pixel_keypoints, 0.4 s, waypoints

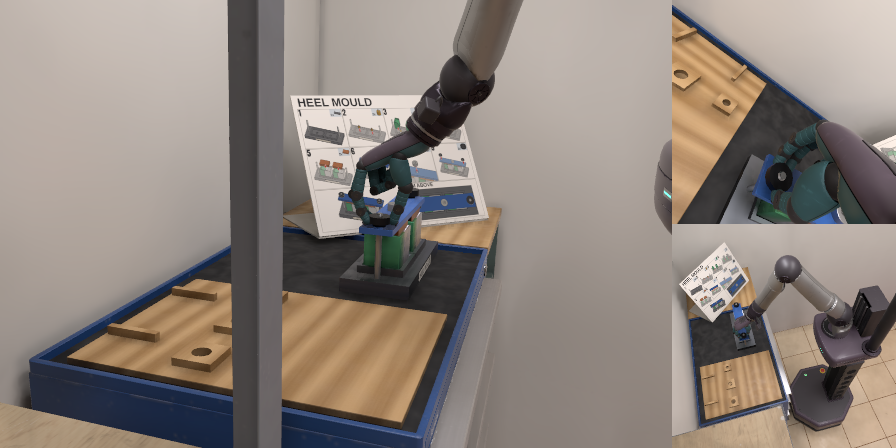R 67 -12 993, -3 97 24, -93 -12 35, 23, tips 10 27 124, 24 65 126, 6 65 125, -10 43 56, -22 41 51. Base. Camera 357, 3 -97 -25

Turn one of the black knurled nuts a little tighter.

R546369500558489498528484501t500496500i500503500m500503500r500500500l500500500 B500500500
